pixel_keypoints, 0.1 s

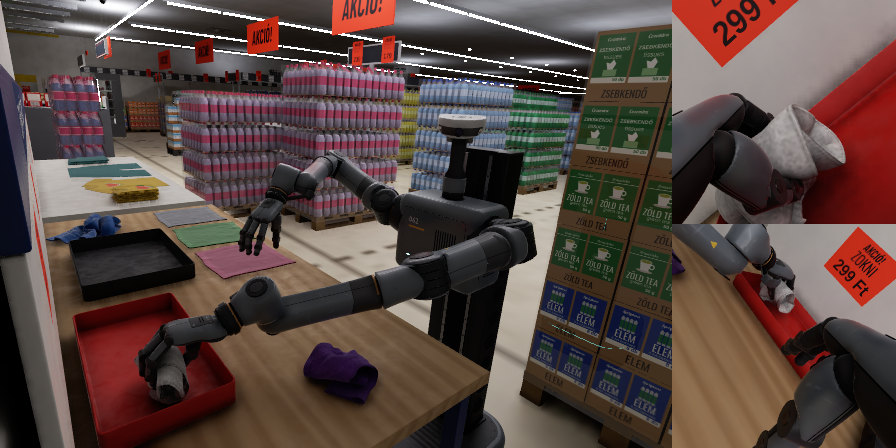R -197 64 1088, -11 98 14, -40 9 -91, 96, tips 16 -11 122, 29 105 124, 6 105 125, -18 104 121. L -321 272 724, -47 88 0, 73 39 56, 24, tips 17 -28 124, 25 -68 125, 6 -69 124, -14 -63 121. Base. Camera 537, 4 -96 -29

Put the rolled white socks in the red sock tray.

R433469500t500500500i500500500m500500500r500500500 L357633500337721498317715503t500498500i500501500m500500499r500501499
